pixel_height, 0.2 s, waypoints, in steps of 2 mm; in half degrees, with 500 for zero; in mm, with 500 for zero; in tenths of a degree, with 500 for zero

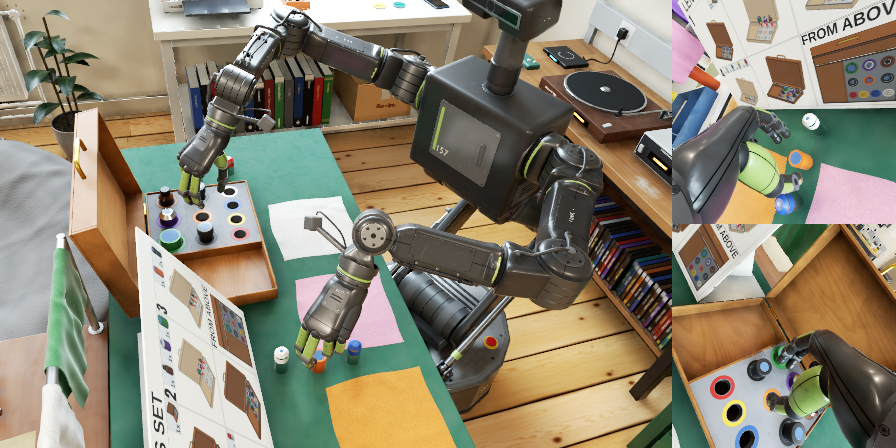R -199 734 832, 2 100 1, -64 2 -77, 43, tips 15 18 125, 23 76 125, 6 76 125, -10 40 66, -22 39 59. L 34 783 522, -1 100 0, 55 0 84, 50, tips 15 -14 124, 24 -79 126, 6 -79 125, -10 -40 66, -21 -39 59. Base. Camera 1635, 5 69 72, 100 -8 0

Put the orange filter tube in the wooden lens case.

R217182452498488501501t500500500i500500500m500500500r500500501l500500500 L318347418500500500499t500500500i500501500m500501500r500500500l501500501 B500500500
